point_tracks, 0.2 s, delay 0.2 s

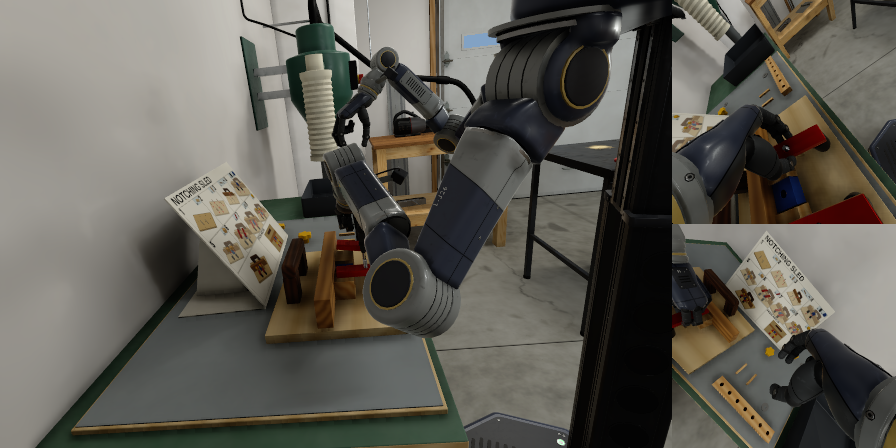R 52 -229 992, 11 94 33, -96 19 -23, 42, tips 15 18 124, 23 75 125, 6 75 125, -10 40 66, -22 39 60. L 64 44 816, 13 93 33, -4 34 -94, 23, tips 14 -25 124, 24 -63 125, 6 -63 125, -10 -43 56, -22 -42 51. Base. Camera 417, -11 -94 -33
0: (349.2, 98.3, 0.953)
1: (363.4, 141.3, 0.999)
2: (343.0, 144.3, 0.985)
3: (0.015, 0.018, 0.124)
4: (0.023, 0.075, 0.125)
5: (0.006, 0.075, 0.125)
6: (-0.010, 0.040, 0.066)
7: (-0.022, 0.039, 0.060)
10: (356.6, 192.6, 0.776)
11: (362.6, 245.6, 0.795)
12: (362.1, 238.4, 0.836)
13: (0.014, -0.025, 0.124)
14: (0.024, -0.063, 0.125)
15: (0.006, -0.063, 0.125)
16: (-0.010, -0.043, 0.056)
17: (-0.022, -0.042, 0.051)
base: (0.000, 0.000, 0.000)

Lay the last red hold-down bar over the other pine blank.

0: (349.5, 98.1, 0.952)
1: (363.7, 141.1, 0.998)
2: (343.1, 144.1, 0.984)
7: (-0.021, 0.039, 0.060)
10: (356.9, 193.4, 0.776)
11: (362.8, 245.0, 0.803)
12: (362.5, 240.3, 0.829)
13: (0.016, -0.038, 0.121)
14: (0.023, -0.058, 0.124)
15: (0.006, -0.056, 0.122)
17: (-0.021, -0.041, 0.052)
